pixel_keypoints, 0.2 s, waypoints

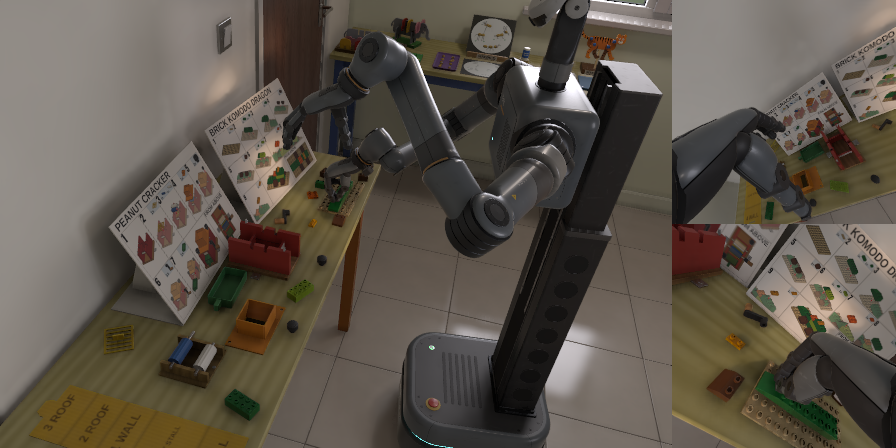R 0 -80 1694, -7 81 59, -95 -22 20, 0, tips 17 44 123, 24 53 125, 6 48 123, -13 40 64. L -35 -171 1171, -7 81 59, 99 12 -5, 96, tips 17 13 122, 29 -106 123, 6 -107 125, -18 -107 121. Camera 977, 7 -81 -59

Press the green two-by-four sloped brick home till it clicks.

R501415507t501508497i500494497m500498500r500500495 L485291500
